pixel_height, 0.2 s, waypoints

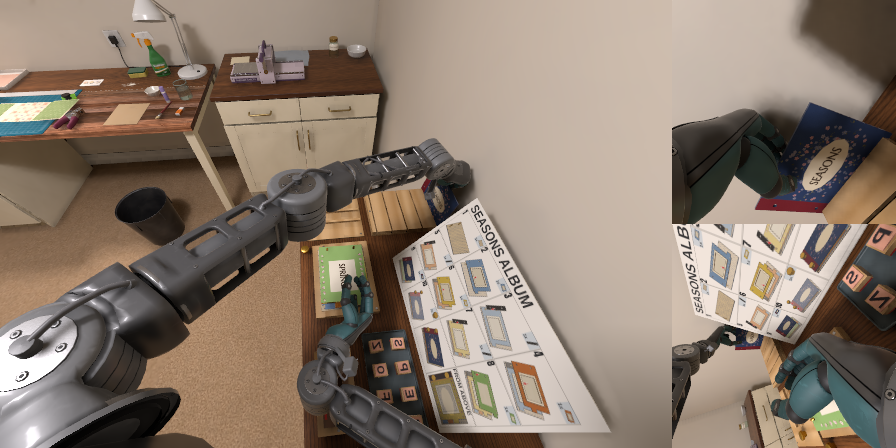R 43 560 236, -6 -23 97, 71 67 20, 21, tips 15 29 124, 24 65 125, 6 65 125, -10 40 66. L 337 576 563, 3 85 52, -100 3 0, 22, tips 15 -28 125, 24 -65 125, 6 -65 125, -10 -40 66. Base. Head 48 55. Camera 685, 0 82 58, 100 0 0

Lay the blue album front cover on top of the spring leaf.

R353280125500500500501t500500500i500500500m500500500r500500500 L444183110500500500501t500500500m500500500r500500500 B500500500
